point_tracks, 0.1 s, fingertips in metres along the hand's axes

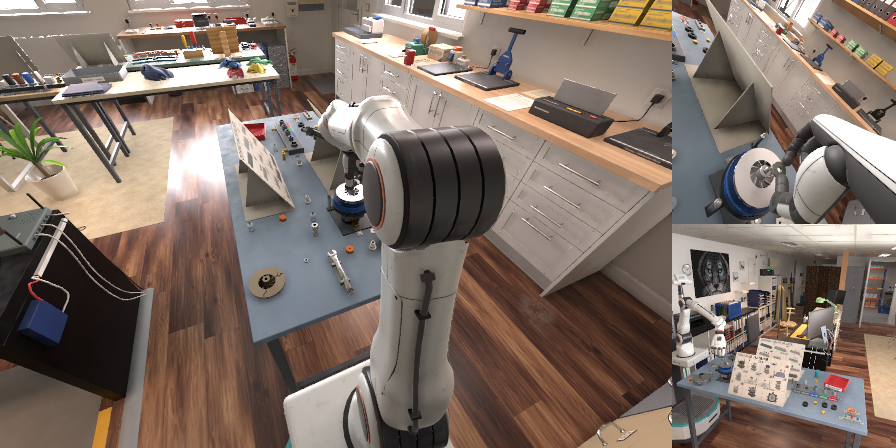R 73 -132 858, 0 70 71, 60 -57 56, 8, tips 24 46 155, 25 86 157, 9 64 89, -14 61 80, -31 59 73. Base. Head -22 45. Camera 689, 0 -71 -71
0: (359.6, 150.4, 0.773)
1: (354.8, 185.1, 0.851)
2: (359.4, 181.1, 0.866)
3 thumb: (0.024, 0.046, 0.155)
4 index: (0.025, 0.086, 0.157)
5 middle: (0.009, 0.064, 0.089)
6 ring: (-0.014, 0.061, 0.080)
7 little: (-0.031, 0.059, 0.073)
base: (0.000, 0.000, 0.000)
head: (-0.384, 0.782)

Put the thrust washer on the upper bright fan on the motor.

0: (359.5, 151.4, 0.776)
1: (355.6, 185.5, 0.855)
2: (358.9, 182.6, 0.867)
3 thumb: (0.025, 0.056, 0.151)
4 index: (0.027, 0.077, 0.152)
5 middle: (0.009, 0.064, 0.090)
6 ring: (-0.014, 0.061, 0.079)
